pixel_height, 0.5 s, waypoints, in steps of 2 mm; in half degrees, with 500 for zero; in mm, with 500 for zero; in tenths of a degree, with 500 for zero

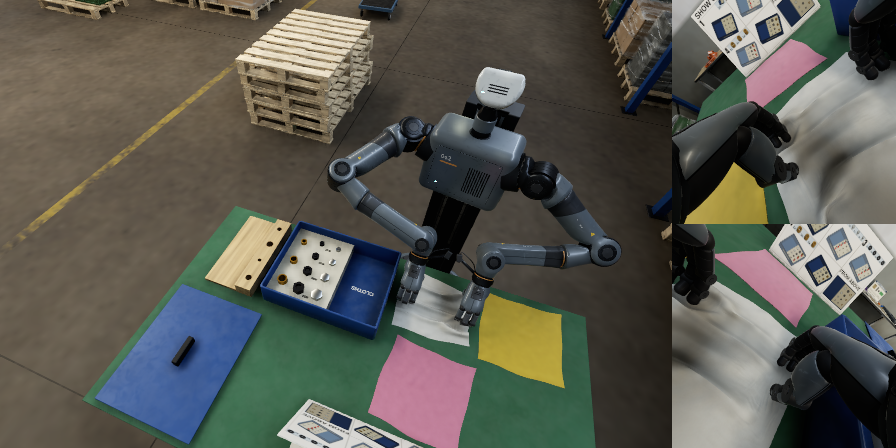R 297 1117 647, 1 100 5, -40 5 -92, 30, tips 17 25 123, 26 70 124, 6 73 124, -15 73 121. L 461 1117 579, 1 100 3, 40 -4 92, 34, tips 17 -21 123, 26 -70 124, 6 -72 124, -15 -73 121. Base. Camera 1985, 2 76 65, 100 -3 0

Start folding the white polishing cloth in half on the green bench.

R410294433502500498504t499496501i500502500m500500501r500500500 L460313434503500498501t500500500i500498500m500501500r500500500 B500500500
